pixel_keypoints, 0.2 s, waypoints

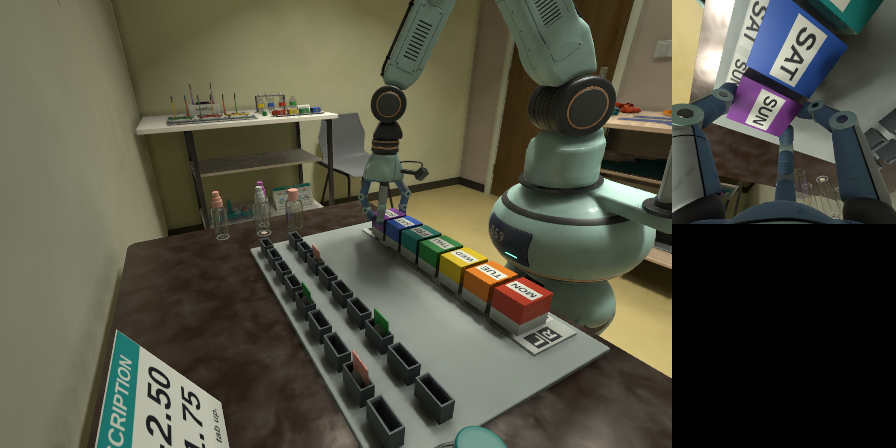R 106 -19 807, -1 93 37, -90 15 -40, 52, tips 0 -61 147, 16 13 147, -16 13 147. Base. Camera 376, -3 -92 -40

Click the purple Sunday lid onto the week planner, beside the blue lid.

R547417504553489499533493507t500533497i498482496m502482496 B500500500
